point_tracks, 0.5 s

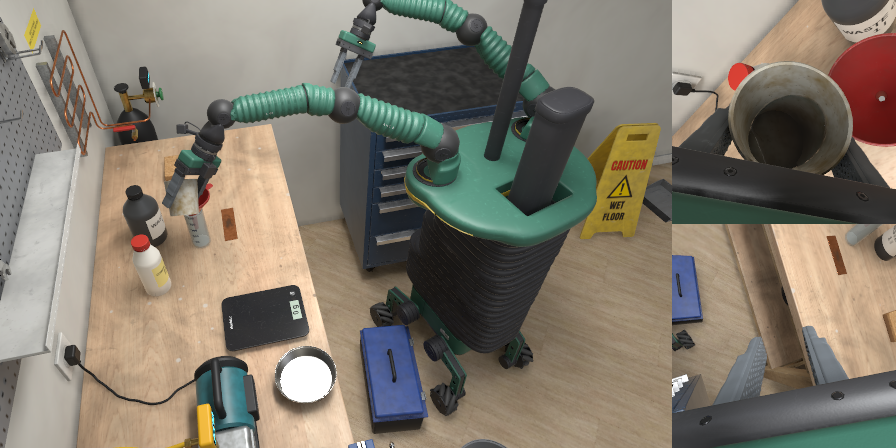R 17 -448 1637, -38 88 30, -87 -23 -43, 40. L -408 -60 1364, -49 80 33, 45 -9 89, 79. Base. Camera 1211, 0 -68 -73
0: (355.0, 43.6, 1.601)
1: (348.5, 84.2, 1.650)
2: (331.9, 77.6, 1.624)
10: (197.9, 161.5, 1.324)
11: (192.7, 199.2, 1.408)
12: (165.5, 201.2, 1.320)
base: (0.000, 0.000, 0.000)

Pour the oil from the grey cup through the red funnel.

0: (355.3, 43.6, 1.601)
1: (348.8, 84.2, 1.650)
2: (332.2, 77.6, 1.624)
10: (197.4, 161.6, 1.326)
11: (190.9, 199.8, 1.404)
12: (166.5, 201.3, 1.324)
